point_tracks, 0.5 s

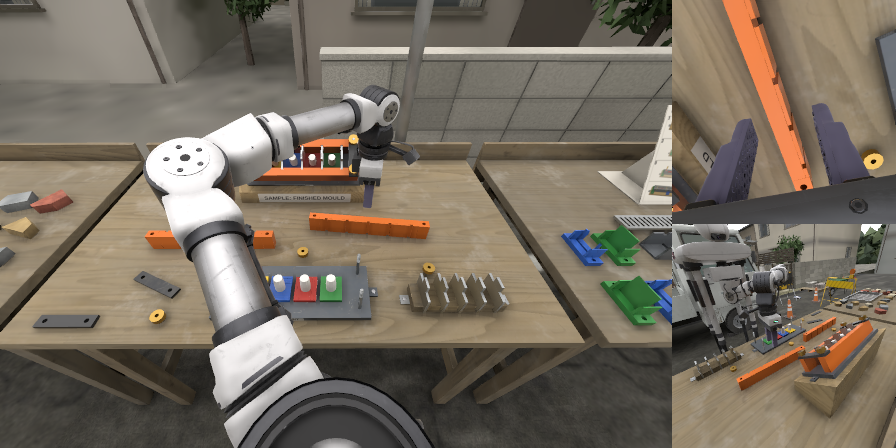R 83 -70 670, 0 72 70, -18 69 -70, 42. Base. Head 0 45. Camera 571, 0 -71 -71
0: (372.1, 153.1, 0.586)
1: (368.8, 188.4, 0.691)
2: (366.5, 203.3, 0.648)
base: (0.000, 0.000, 0.000)
head: (0.000, 0.786)

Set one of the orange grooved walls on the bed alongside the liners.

0: (374.7, 149.3, 0.593)
1: (370.2, 184.4, 0.700)
2: (369.8, 199.2, 0.656)
